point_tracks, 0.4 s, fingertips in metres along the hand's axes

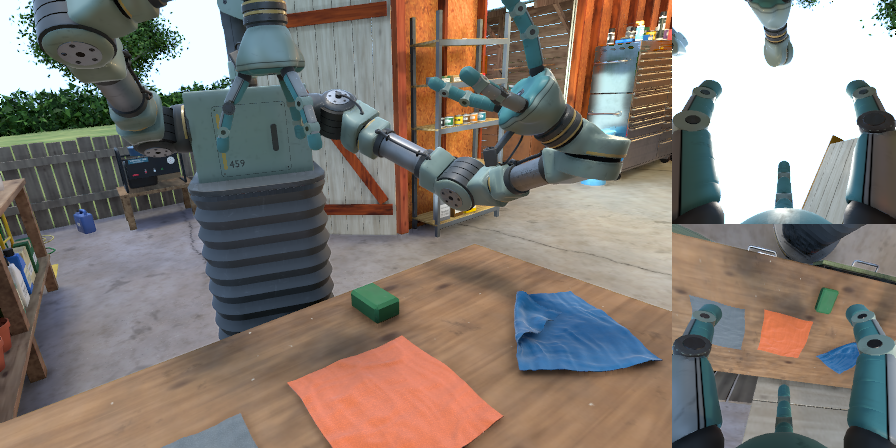R -84 -128 586, 7 94 33, 97 -14 19, 142, tips 0 -82 147, 71 41 147, -71 41 147. L 183 -230 535, -82 -54 -18, -26 63 -73, 142, tips 0 82 147, 71 -41 147, -71 -41 147. Camera 428, -8 -94 -33
0: (268.2, 49.4, 0.547)
1: (222.8, 142.5, 0.571)
2: (331.5, 131.6, 0.601)
3 thumb: (0.000, -0.082, 0.147)
4 index: (0.071, 0.041, 0.147)
5 middle: (-0.071, 0.041, 0.147)
10: (533.5, 106.6, 0.557)
11: (469.0, 75.1, 0.476)
12: (469.8, 36.7, 0.594)
13 thumb: (0.000, 0.082, 0.147)
14 index: (0.071, -0.041, 0.147)
15 middle: (-0.071, -0.041, 0.147)

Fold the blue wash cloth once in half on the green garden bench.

0: (267.9, 49.0, 0.547)
1: (222.7, 142.2, 0.571)
2: (331.5, 131.2, 0.601)
10: (532.1, 117.6, 0.550)
11: (479.6, 106.9, 0.455)
12: (432.2, 97.8, 0.605)
